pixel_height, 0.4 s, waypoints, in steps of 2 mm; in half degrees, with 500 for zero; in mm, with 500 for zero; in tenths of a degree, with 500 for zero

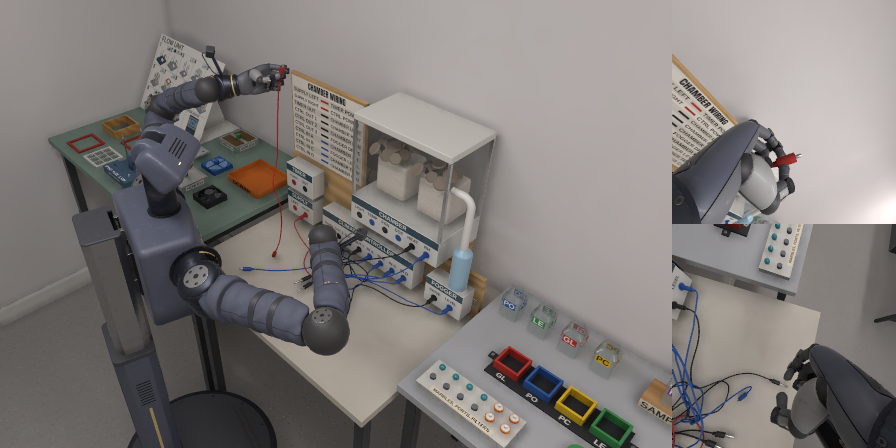R 3 1103 1151, -13 78 61, 38 61 -69, 9, tips 18 30 106, 18 64 108, 7 43 74, -10 40 66, -22 39 60. L -130 635 1482, 85 -17 -50, -51 0 -86, 0, tips 18 -36 105, 19 -57 107, 6 -45 63, -10 -43 56, -22 -42 51. Base. Camera 2133, 1 61 79, 100 -1 0

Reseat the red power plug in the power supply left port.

R333287515500500500501t500501500i500500500m500500500r500500500l501501500 L296078748500500500500t504476485i506524481m500500500r500500500l501500500 B500500500
